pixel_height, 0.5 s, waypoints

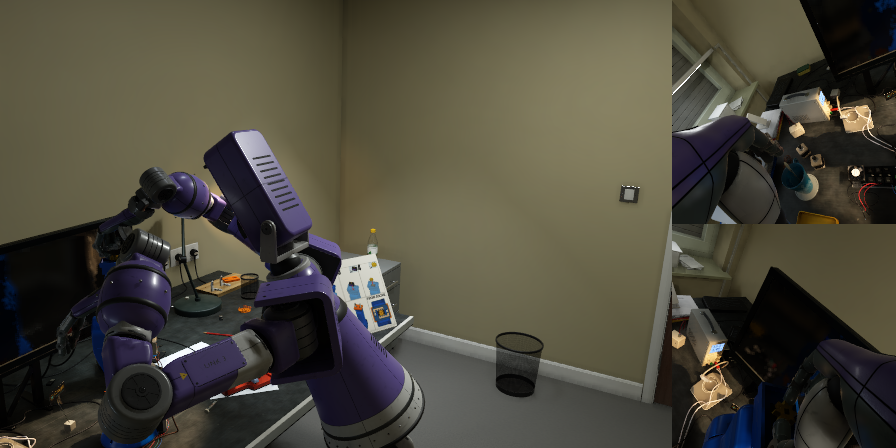R -544 419 1319, -5 100 -5, -99 -4 11, 8, tips 18 30 107, 18 62 108, 7 44 66, -10 42 59. L -450 486 987, 0 100 0, 100 0 2, 96, tips 15 12 123, 21 -106 124, 4 -106 125, -13 -107 122. Base. Camera 908, 0 23 97, 100 -1 0

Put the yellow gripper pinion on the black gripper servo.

R114261485500500500497t501501499i501496498m500500500r500499501 L099344423 B500500500
